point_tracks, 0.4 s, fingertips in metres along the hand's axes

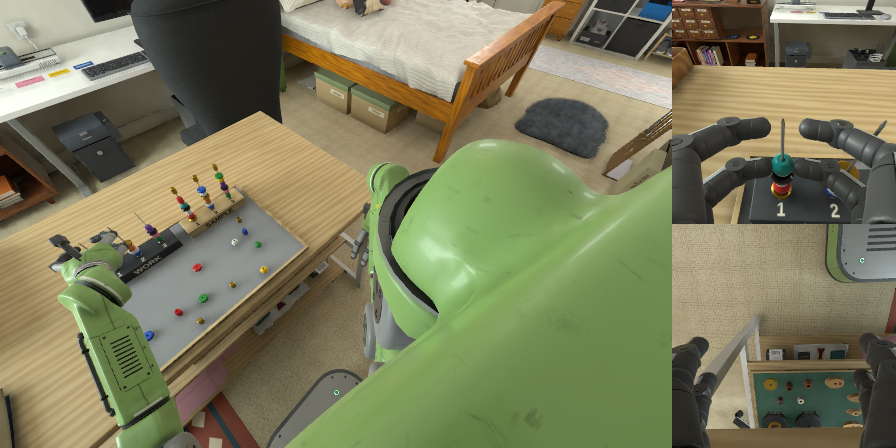R 115 56 798, 0 60 80, -68 59 -44, 126, tips 18 -74 147, 18 74 147, -18 74 147, -18 -74 147. L -575 60 636, -67 -25 70, 68 -58 44, 21, tips 18 19 130, 18 -18 131, -18 -16 130, -18 16 130. Base. Camera 671, 0 -59 -81
0: (379.4, 216.9, 0.702)
1: (388.7, 227.1, 0.830)
2: (358.0, 257.8, 0.766)
3 thumb: (0.018, -0.074, 0.147)
4 index: (0.018, 0.074, 0.147)
5 middle: (-0.018, 0.074, 0.147)
6 ring: (-0.018, -0.074, 0.147)
10: (92.8, 267.2, 0.553)
11: (99.7, 243.0, 0.645)
12: (80.9, 253.9, 0.627)
13 thumb: (0.018, 0.019, 0.130)
14 index: (0.018, -0.018, 0.131)
15 middle: (-0.018, -0.016, 0.130)
16 ring: (-0.018, 0.016, 0.130)
base: (0.000, 0.000, 0.000)

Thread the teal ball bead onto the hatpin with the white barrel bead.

0: (379.5, 216.9, 0.701)
1: (388.9, 227.1, 0.830)
2: (358.2, 257.9, 0.766)
10: (107.2, 275.2, 0.543)
11: (115.3, 247.8, 0.639)
12: (91.0, 262.4, 0.616)
13 thumb: (0.018, 0.024, 0.131)
14 index: (0.018, -0.025, 0.131)
15 middle: (-0.018, -0.024, 0.130)
16 ring: (-0.018, 0.024, 0.130)
